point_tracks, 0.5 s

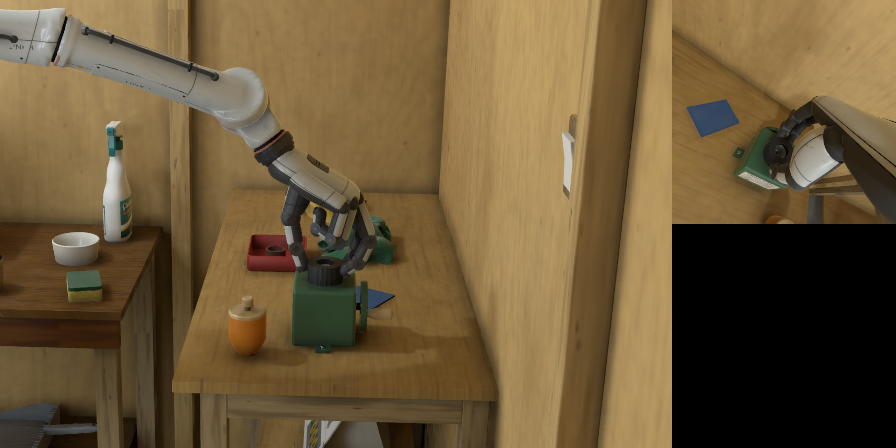R -17 59 1780, -3 95 31, 100 4 -4, 48, tips 21 32 176, 34 101 178, 8 101 178, -14 60 80, -31 59 72. Camera 726, 3 -95 -30
0: (326.1, 187.6, 1.742)
1: (302.8, 259.1, 1.781)
2: (345.4, 261.0, 1.779)
3: (0.021, 0.032, 0.176)
4: (0.034, 0.101, 0.178)
5: (0.008, 0.101, 0.178)
6: (-0.014, 0.060, 0.080)
7: (-0.031, 0.059, 0.072)

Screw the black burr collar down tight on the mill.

0: (326.3, 187.3, 1.745)
1: (311.4, 256.0, 1.797)
2: (336.9, 263.8, 1.766)
3: (0.025, 0.075, 0.161)
4: (0.032, 0.078, 0.172)
5: (0.008, 0.078, 0.170)
6: (-0.014, 0.060, 0.079)
